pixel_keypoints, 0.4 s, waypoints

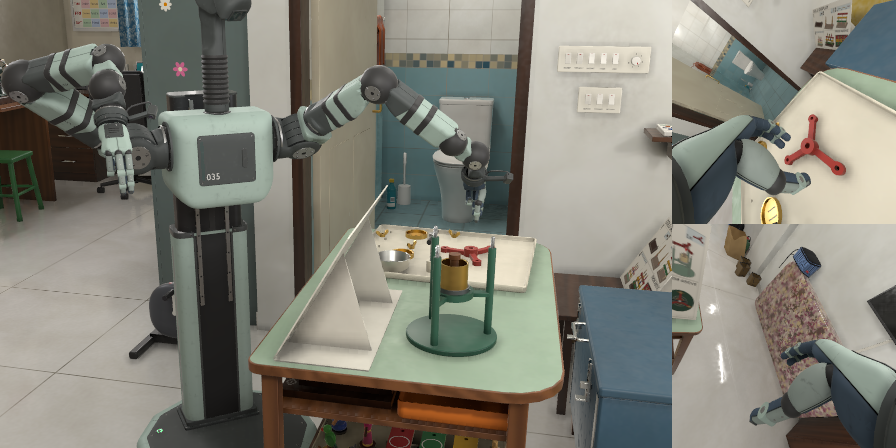R -408 -78 1431, 1 96 28, 32 26 -91, 74, tips 13 -4 105, 20 83 105, 5 83 105, -8 34 55. L 370 -24 1935, -1 96 28, -20 28 -94, 47, tips 13 -9 104, 20 -69 105, 5 -69 106, -8 -34 55. Base. Camera 678, 0 -96 -29

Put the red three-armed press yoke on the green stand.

R284346500 L637452547637521545631509547t500500500i500501500m500501500r500500500 B500500500
